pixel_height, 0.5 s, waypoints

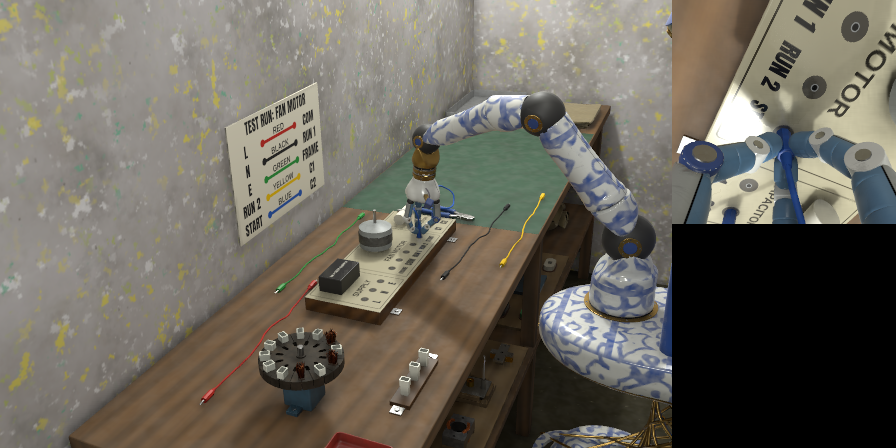R 173 806 1736, -8 100 5, -89 -9 45, 6, tips 0 -10 145, 10 7 145, -8 6 145. Base. Camera 866, -2 41 91, 100 6 0

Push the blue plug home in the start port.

R419225067501500502521t500488502i509504502m489505502 B500500500
